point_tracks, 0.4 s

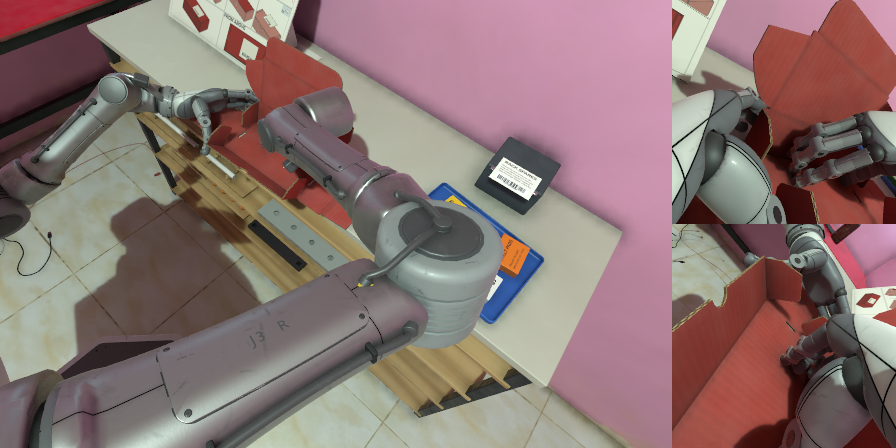R -106 -150 791, 3 34 94, -78 -58 24, 100, tips 9 -8 133, 25 108 136, 6 107 135, -12 109 131. L -205 -202 793, 71 71 -1, -65 64 -41, 104, tips 6 36 117, 24 -137 117, 7 -136 119, -11 -138 114. Base. Camera 1372, 9 -53 -84
0: (275.3, 119.0, 0.678)
1: (306.6, 168.3, 0.777)
2: (265.1, 138.3, 0.805)
3: (0.009, -0.008, 0.133)
4: (0.025, 0.108, 0.136)
5: (0.006, 0.107, 0.135)
6: (-0.012, 0.109, 0.131)
10: (200.7, 90.3, 0.794)
11: (217.5, 145.4, 0.767)
12: (260.8, 114.5, 0.818)
13: (0.006, 0.036, 0.117)
14: (0.024, -0.137, 0.117)
15: (0.007, -0.136, 0.119)
16: (-0.011, -0.138, 0.114)
base: (0.000, 0.000, 0.000)

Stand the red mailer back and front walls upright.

0: (275.9, 123.3, 0.686)
1: (303.6, 170.2, 0.786)
2: (267.6, 143.3, 0.811)
3: (0.009, -0.002, 0.135)
4: (0.024, 0.108, 0.136)
5: (0.006, 0.108, 0.135)
6: (-0.011, 0.110, 0.131)
10: (198.6, 93.8, 0.788)
11: (217.7, 148.5, 0.761)
12: (259.8, 116.9, 0.815)
13: (0.006, 0.031, 0.122)
14: (0.025, -0.137, 0.117)
15: (0.007, -0.128, 0.126)
16: (-0.011, -0.127, 0.123)
